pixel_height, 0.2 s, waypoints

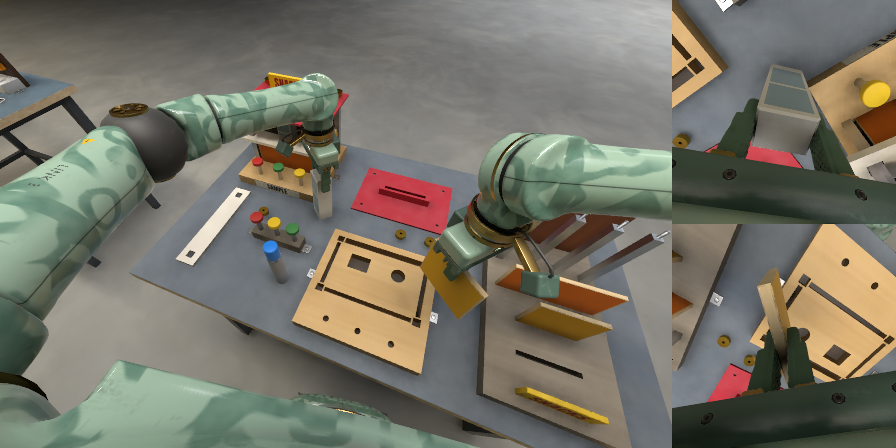R 196 383 191, 1 100 0, -91 1 -42, 8. L -37 455 478, 0 100 0, -40 0 92, 48. Base. Camera 584, 0 80 60, 100 0 0

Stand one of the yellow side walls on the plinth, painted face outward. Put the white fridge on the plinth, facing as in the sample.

R418255201501524502492 L320179129500500500490 B500500500
